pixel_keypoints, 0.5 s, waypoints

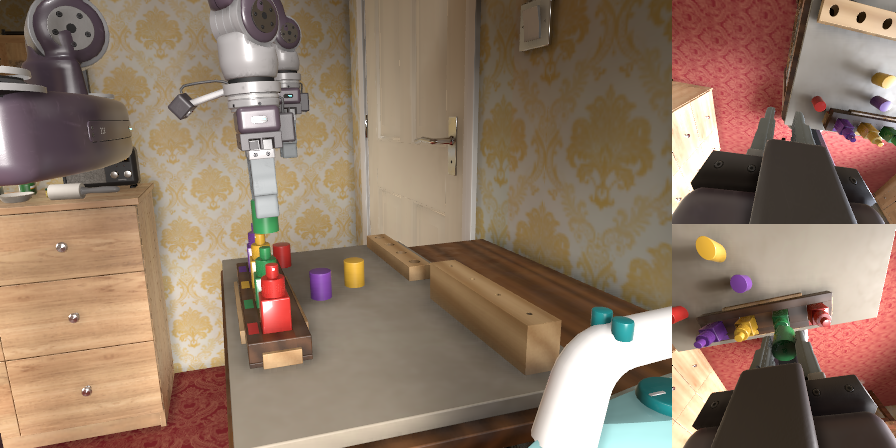R -91 -24 615, 8 97 21, 25 19 -95, 32. L -97 -149 975, 5 97 22, 24 20 -95, 27. Base. Camera 291, -4 -97 -22

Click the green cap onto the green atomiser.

R417344513427481489428485540 L449300499454392499450390499 B500500500
